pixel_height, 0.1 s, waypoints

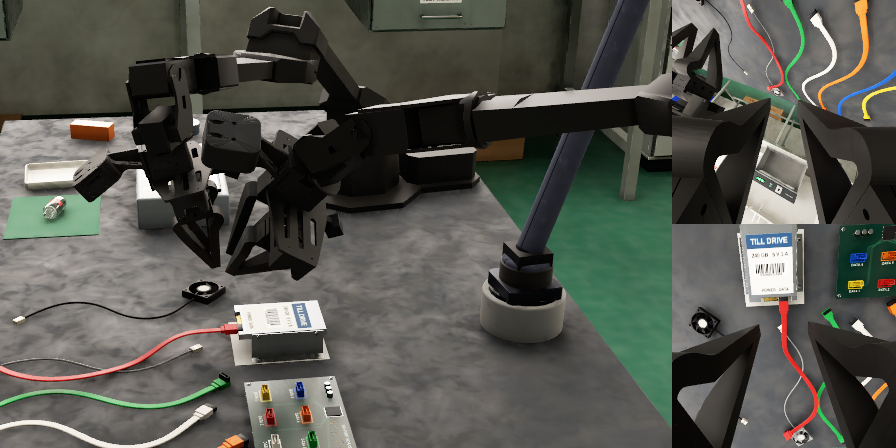R -130 534 1115, 24 97 4, 18 0 -98, 40. L -88 464 958, -62 73 29, 5 40 -92, 22. Camera 664, 1 41 91, 100 -2 0

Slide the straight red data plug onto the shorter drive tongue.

R208249131500501499499 L233255199500500500500
